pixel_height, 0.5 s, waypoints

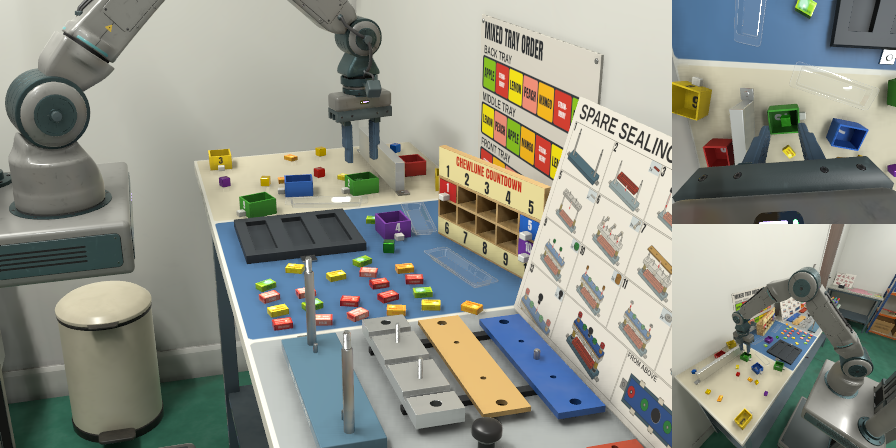R 35 484 1638, 1 100 0, -93 1 -35, 40. Base. Camera 558, -1 36 93, 100 3 0

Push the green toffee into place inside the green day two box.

R360153074500500500460 B500500500
